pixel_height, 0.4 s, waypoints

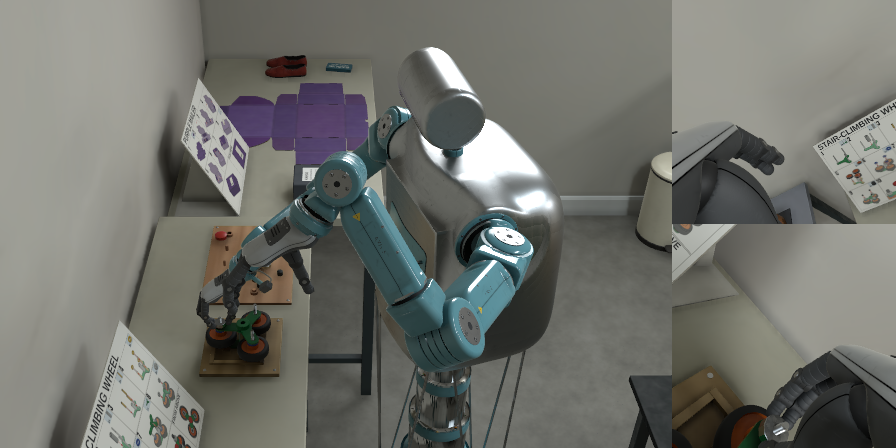R -262 1359 1537, 0 100 0, -99 0 -16, 19, tips 14 30 124, 23 63 125, 6 63 125. L -95 844 1016, 0 100 0, 96 0 29, 96, tips 15 12 123, 21 -106 124, 4 -106 125. Base. Camera 1437, 0 58 82, 100 0 0

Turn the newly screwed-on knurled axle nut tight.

R219320078500602500485t503519494i498491497m500492496 L269293593 B500500500
